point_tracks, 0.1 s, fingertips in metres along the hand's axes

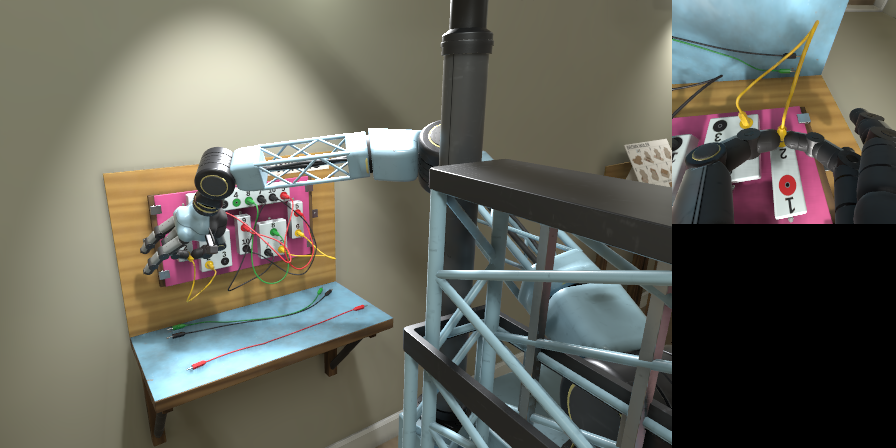R -359 78 1103, -42 66 63, -83 0 -55, 4, tips 0 -17 159, 30 94 176, 0 10 161, -30 94 176. Base. Camera 1342, -1 -96 -29
0: (199.1, 222.6, 1.028)
1: (192.7, 255.0, 1.110)
2: (182.8, 255.3, 1.097)
3 thumb: (0.000, -0.017, 0.159)
4 index: (0.030, 0.094, 0.176)
5 middle: (0.000, 0.010, 0.161)
6 ring: (-0.030, 0.094, 0.176)
base: (0.000, 0.000, 0.000)

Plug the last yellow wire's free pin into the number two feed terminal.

0: (198.8, 222.9, 1.032)
1: (191.7, 255.1, 1.113)
2: (183.4, 255.4, 1.102)
3 thumb: (0.000, -0.008, 0.154)
4 index: (0.030, 0.095, 0.176)
5 middle: (0.000, -0.004, 0.153)
6 ring: (-0.030, 0.093, 0.176)
